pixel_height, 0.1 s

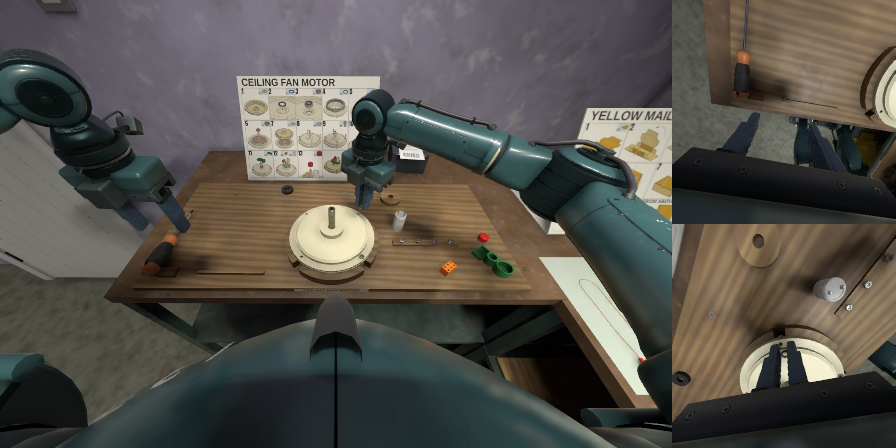R 65 369 402, 0 100 -1, 70 -1 -71, 10. L -303 288 260, 0 100 1, 100 1 -7, 66. Base. Head 0 48. Camera 464, 0 74 67, 100 0 0

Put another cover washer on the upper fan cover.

R360203087501501500490 L160222176 B500500500 E500499
